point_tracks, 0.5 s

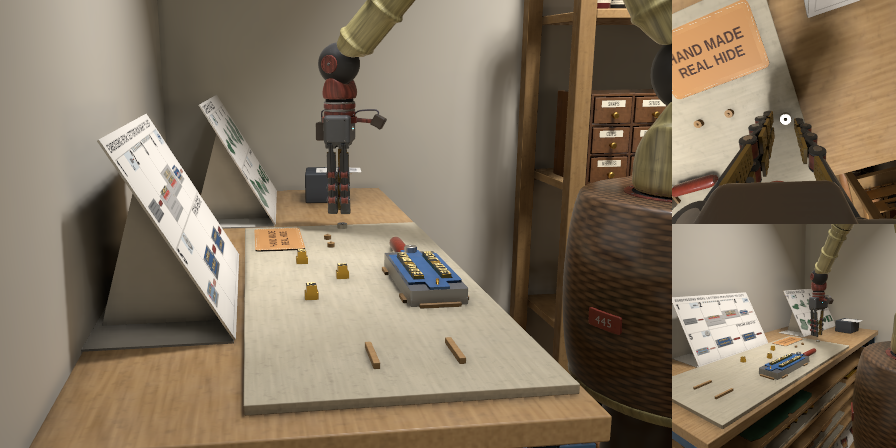R 10 -45 1494, 1 98 22, 17 -22 96, 30. Base. Camera 1197, -1 -97 -22
0: (339.0, 142.6, 1.468)
1: (337.8, 203.3, 1.470)
2: (341.7, 198.6, 1.518)
base: (0.000, 0.000, 0.000)

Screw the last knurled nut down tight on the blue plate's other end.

0: (340.9, 152.6, 1.474)
1: (339.6, 213.1, 1.477)
2: (343.4, 208.0, 1.525)
